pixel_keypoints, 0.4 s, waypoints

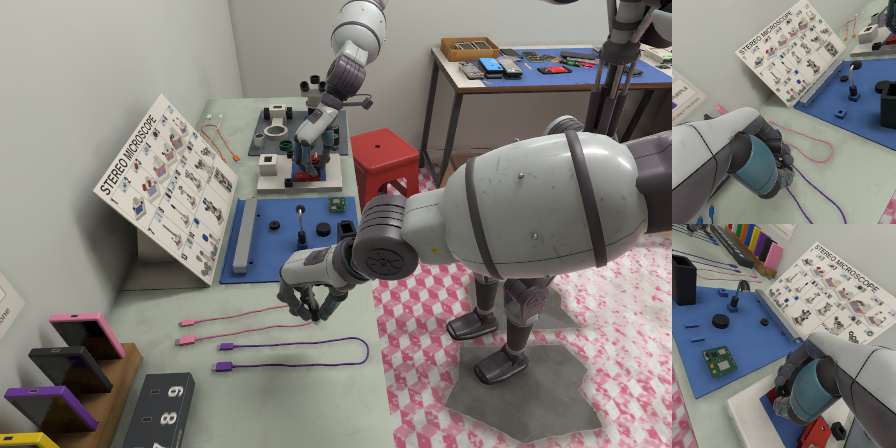R -57 -161 1135, 1 76 65, -83 37 -41, 15, tips 20 39 153, 34 74 154, 9 75 154. L -34 146 698, 0 76 65, 94 22 -26, 5, tips 21 -44 152, 33 -69 154, 9 -71 154. Base. Camera 1478, -1 -76 -65

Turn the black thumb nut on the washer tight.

R477355500482414492476413508t503510498i499495498m500496498 L476552501485628502473623500t502477491i497515494m500512494 B500500500
